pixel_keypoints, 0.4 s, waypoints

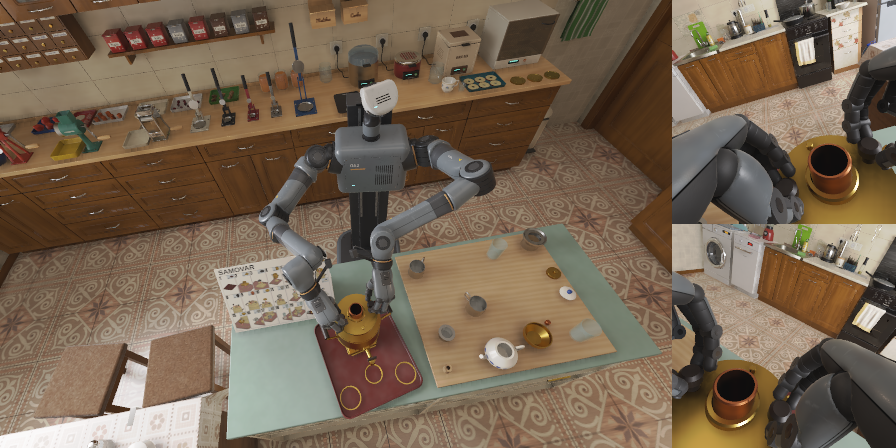R 13 295 980, 40 46 80, 35 73 -59, 22, tips 17 28 123, 25 66 125, 6 66 124, -13 40 66. L 113 257 997, -25 67 70, -34 -73 59, 21, tips 17 -28 124, 25 -65 125, 6 -65 125, -13 -40 65. Base. Camera 1238, -8 -60 -80

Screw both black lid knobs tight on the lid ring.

R487620507503631497503641508t502524492i499488496m500488495r500500497 L548590499533612497535621508t502480494i499508497m500508496r500500499 B500500500
